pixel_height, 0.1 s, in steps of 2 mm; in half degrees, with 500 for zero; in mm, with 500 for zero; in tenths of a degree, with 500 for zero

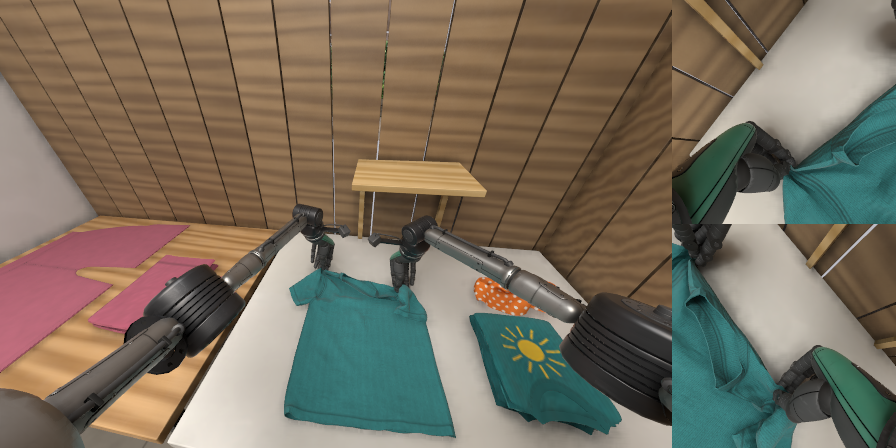R 173 513 452, 1 93 -38, -1 38 93, 0, tips 19 44 122, 18 59 126, 4 55 125, -13 50 121, -28 51 109. L -50 514 540, -13 95 -28, -39 -31 -87, 0, tips 16 -54 121, 23 -58 127, 1 -49 127, -12 -47 122, -27 -49 109. Base. Camera 1342, -1 54 84, 100 2 0

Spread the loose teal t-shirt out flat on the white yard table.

R397286414503500500500t497490501i502502499m500509500r500516501l499514500 L322267414503500499500t500519503i499495499m501488499r498481502l499485501 B500500500
